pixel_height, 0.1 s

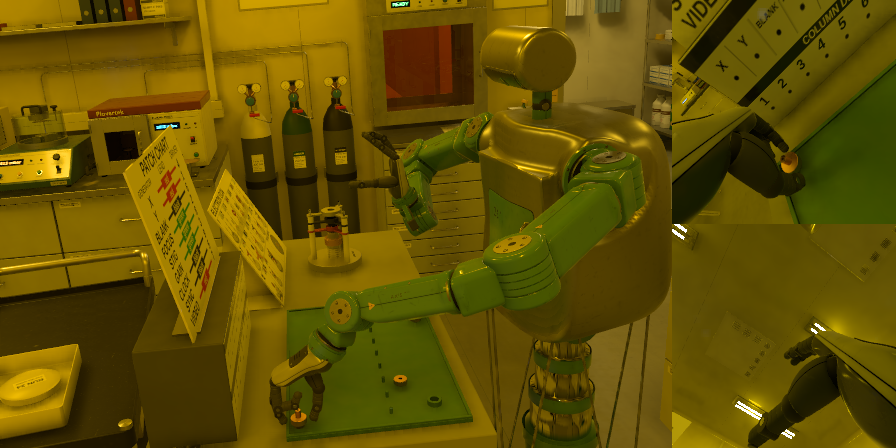R 30 354 1531, -91 -36 -21, 35 -93 8, 96, tips 15 -12 123, 21 106 124, 4 106 125. L -119 672 1007, 0 100 0, 100 0 6, 23, tips 15 -20 124, 15 -73 126, 6 -44 74. Base. Camera 702, -2 31 95, 100 8 0

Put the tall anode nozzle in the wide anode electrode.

Rt500500500i500500500m500500500 L297414029500500500493t500494500i500505500m499500500 B500500500
